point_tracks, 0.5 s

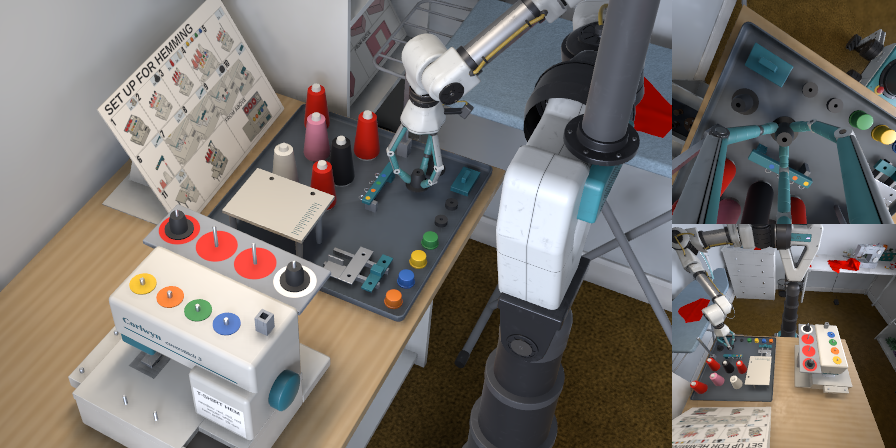R 165 -93 2068, 0 69 72, -45 65 -61, 22, tips 0 -17 199, 15 8 199, -16 9 199. Base. Camera 2243, 0 -69 -72
0: (421.2, 131.1, 1.981)
1: (421.9, 169.9, 2.081)
2: (413.4, 182.9, 2.055)
3: (0.000, -0.017, 0.199)
4: (0.015, 0.008, 0.199)
5: (-0.016, 0.009, 0.199)
base: (0.000, 0.000, 0.000)

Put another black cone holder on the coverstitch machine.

0: (393.5, 126.0, 1.860)
1: (394.2, 169.9, 1.955)
2: (387.9, 178.8, 1.938)
3: (0.000, -0.007, 0.196)
4: (0.002, 0.001, 0.194)
5: (-0.003, 0.001, 0.194)
